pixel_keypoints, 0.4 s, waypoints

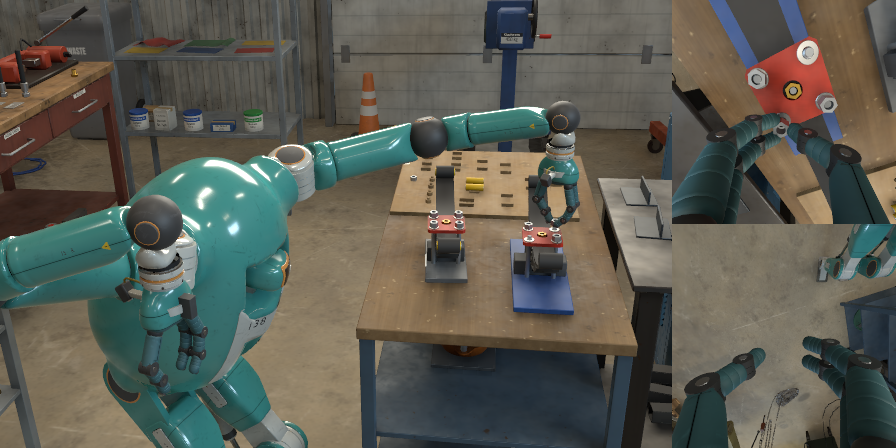R -227 211 1138, 3 91 41, 42 -39 82, 40, tips 0 -29 145, 12 28 146, -12 28 146. L 493 -14 1809, 4 91 42, -78 -23 58, 6, tips 0 12 145, 12 -13 146, -12 -10 147. Base. Camera 886, -4 -91 -41

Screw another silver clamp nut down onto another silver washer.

R330610500326738498353702502t500500500i500500500m500500500 L720419502711492500719495503t500490496i500509496m500508497
